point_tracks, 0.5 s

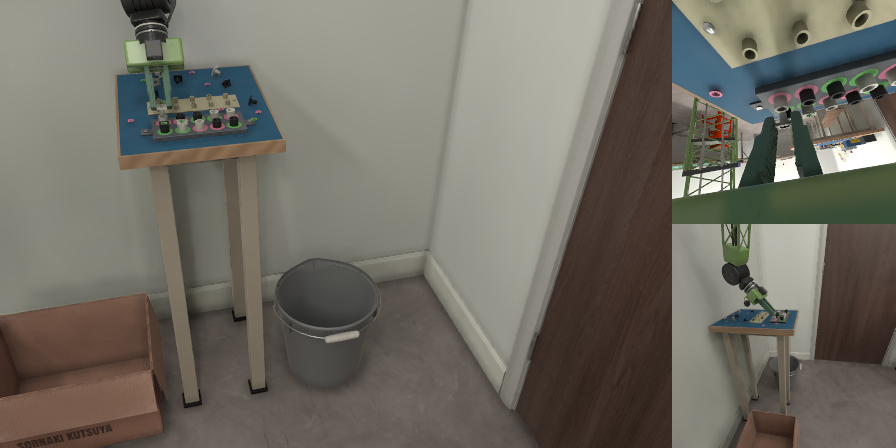R -346 -226 1262, 16 98 -9, 96 -13 25, 19. Camera 1401, 4 -81 -58
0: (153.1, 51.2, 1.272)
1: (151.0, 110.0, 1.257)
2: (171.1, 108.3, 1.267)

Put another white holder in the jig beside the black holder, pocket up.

0: (153.3, 53.7, 1.276)
1: (152.5, 112.4, 1.262)
2: (170.1, 110.9, 1.270)
